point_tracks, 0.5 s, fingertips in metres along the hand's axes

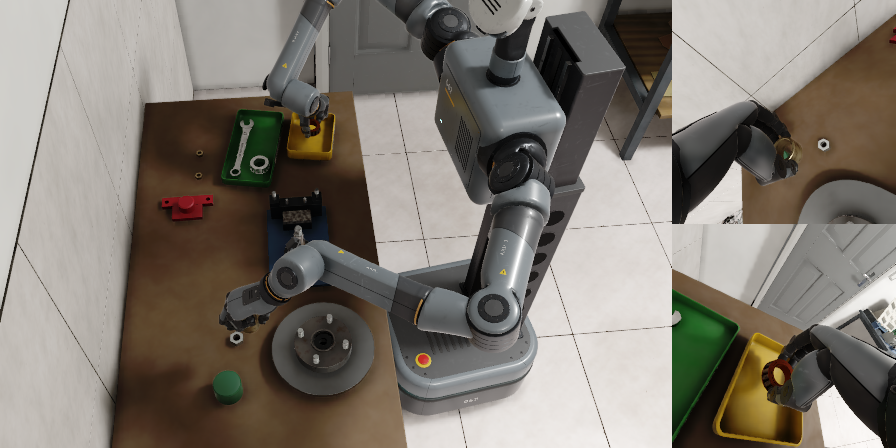R -66 -267 1911, 0 60 80, 29 -77 57, 41, tips 18 17 124, 26 75 125, 6 73 125, -14 43 56. L -175 193 1436, 0 60 80, 100 -7 5, 32, tips 17 -23 123, 26 -71 124, 6 -71 125, -14 -43 56. Base. Camera 1426, 1 -60 -80
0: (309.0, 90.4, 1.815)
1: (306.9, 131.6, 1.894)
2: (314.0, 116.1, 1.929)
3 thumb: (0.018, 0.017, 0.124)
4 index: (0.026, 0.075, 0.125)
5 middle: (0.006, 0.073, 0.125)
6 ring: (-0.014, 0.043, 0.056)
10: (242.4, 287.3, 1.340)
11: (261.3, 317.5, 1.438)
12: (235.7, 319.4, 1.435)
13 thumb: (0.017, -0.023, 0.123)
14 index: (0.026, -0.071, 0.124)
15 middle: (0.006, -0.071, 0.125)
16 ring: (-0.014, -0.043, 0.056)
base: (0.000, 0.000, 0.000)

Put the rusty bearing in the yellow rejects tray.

0: (309.6, 100.5, 1.845)
1: (307.9, 138.8, 1.928)
2: (313.7, 127.2, 1.954)
3 thumb: (0.023, 0.065, 0.105)
4 index: (0.024, 0.048, 0.117)
5 middle: (0.006, 0.049, 0.115)
6 ring: (-0.013, 0.043, 0.056)
10: (242.3, 287.9, 1.340)
11: (257.5, 318.3, 1.437)
12: (239.4, 319.7, 1.435)
13 thumb: (0.020, -0.052, 0.113)
14 index: (0.025, -0.055, 0.120)
15 middle: (0.006, -0.057, 0.120)
16 ring: (-0.013, -0.042, 0.056)
